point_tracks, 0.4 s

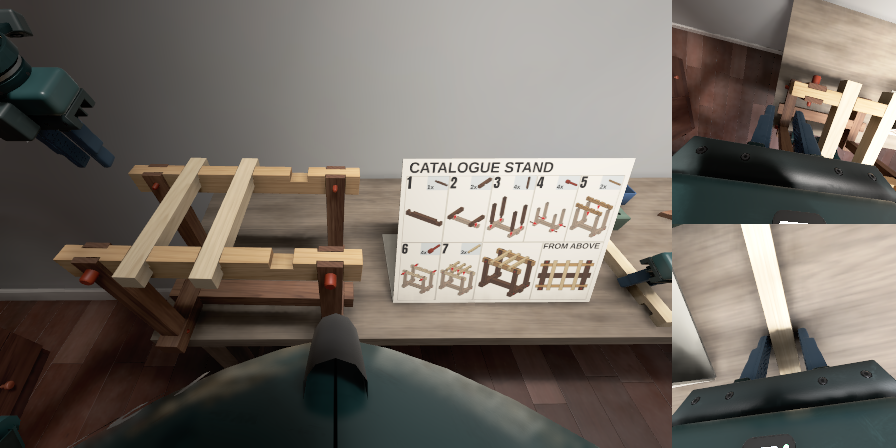R 663 127 610, 0 46 89, 100 0 0, 40. L -350 -96 396, 0 45 89, 100 0 0, 26. Base. Head 0 48. Camera 1357, 0 -67 -74
0: (699.7, 262.6, 0.504)
1: (622.4, 280.6, 0.610)
2: (649.4, 280.5, 0.610)
10: (-1.1, 79.2, 0.289)
11: (106.3, 156.0, 0.396)
12: (74.0, 156.1, 0.396)
base: (0.000, 0.000, 0.000)
head: (-0.001, 0.837)

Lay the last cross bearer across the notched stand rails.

0: (699.8, 262.6, 0.503)
1: (631.5, 280.6, 0.610)
2: (640.6, 280.5, 0.610)
10: (-1.2, 79.2, 0.289)
11: (106.5, 156.0, 0.396)
12: (73.8, 156.1, 0.396)
head: (-0.003, 0.835)
